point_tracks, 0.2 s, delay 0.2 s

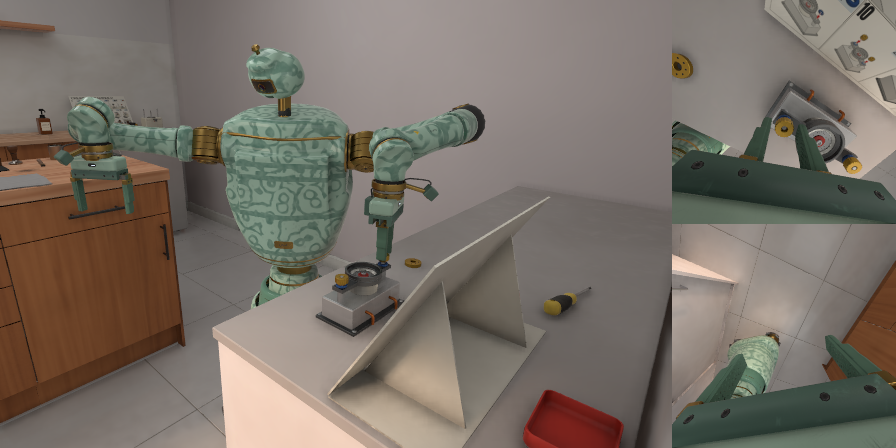R -556 -41 989, -3 95 32, -99 -6 9, 110. L 103 57 871, -3 95 31, -36 28 -89, 35. Base. Camera 447, 2 -95 -32
0: (96.9, 156.4, 0.951)
1: (130.5, 207.4, 0.984)
2: (79.7, 204.6, 0.995)
10: (387.0, 195.1, 0.834)
11: (379.9, 254.3, 0.847)
12: (386.4, 245.5, 0.896)
base: (0.000, 0.000, 0.000)

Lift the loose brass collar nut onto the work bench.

0: (96.8, 156.5, 0.950)
1: (130.5, 207.5, 0.984)
2: (79.7, 204.6, 0.995)
10: (386.7, 195.5, 0.833)
11: (373.5, 252.9, 0.855)
12: (392.4, 247.7, 0.886)
